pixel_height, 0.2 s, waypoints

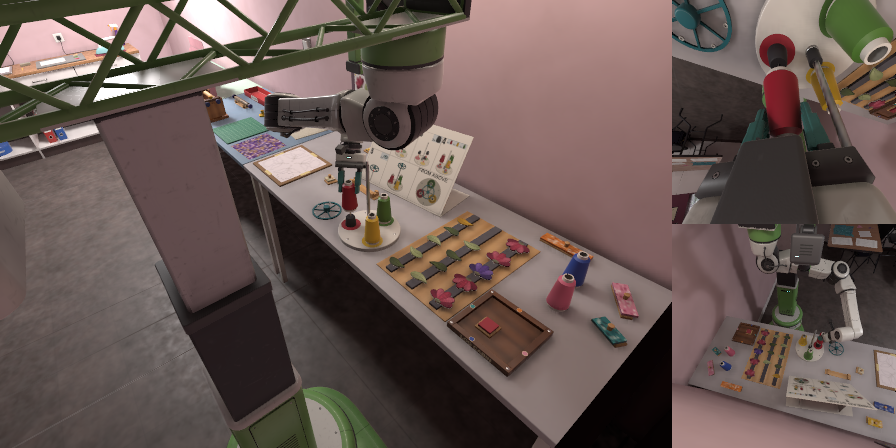R -8 688 1074, -12 88 -45, 96 0 -26, 46. Base. Camera 851, -5 61 79, 100 8 0

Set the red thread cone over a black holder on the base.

R348194140500500500492 B500500500
